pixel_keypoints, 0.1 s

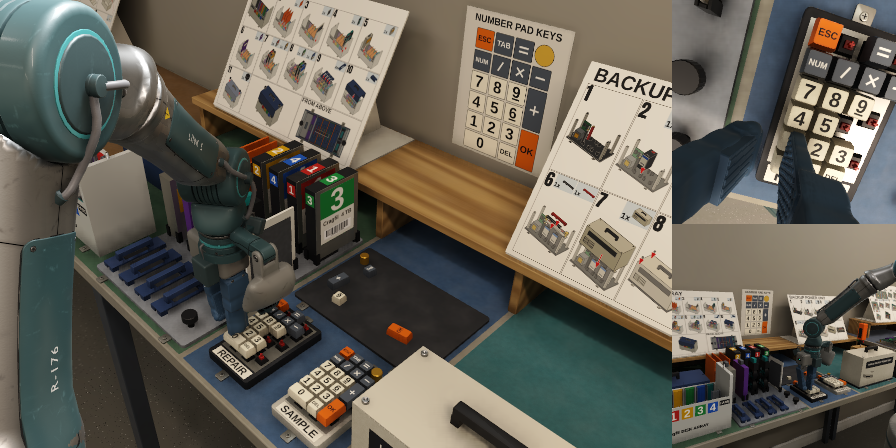R -148 144 940, 2 83 56, 70 39 -60, 17. Base. Camera 699, 0 -82 -57

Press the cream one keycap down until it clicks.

R391543498392630500409651496 B500500500
